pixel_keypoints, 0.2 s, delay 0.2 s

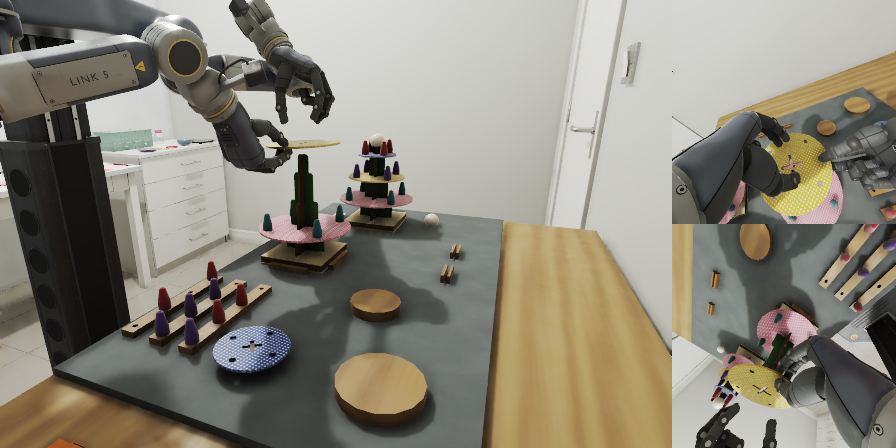R -93 -135 715, 49 -14 86, 0 99 16, 0, tips 16 42 122, 24 55 124, 6 55 124, -10 43 56, -22 42 51. L -66 -200 752, -4 100 -4, -95 -2 32, 47, tips 15 -15 125, 23 -78 126, 6 -77 125, -10 -40 66, -21 -39 60. Base. Camera 326, 0 -95 -30

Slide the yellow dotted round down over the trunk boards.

R401389500447381502446399503t503523489i497490496m500491495r500499500l500500500 L467266510449361509479359511t500500499i500499500m500500500r500500500l500500500 B500500500
